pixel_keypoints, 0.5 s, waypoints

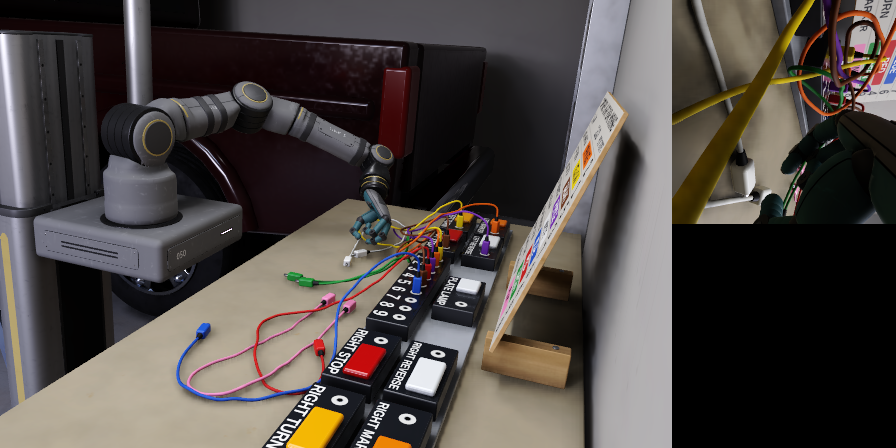R 51 37 1249, -61 76 -24, 62 26 -74, 12, tips 15 22 90, 15 56 92, 5 37 62. Base. Camera 432, 6 -95 -29

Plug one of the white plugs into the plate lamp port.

R558483503518543504525549507t500500500i500500500m500500500 B500500500
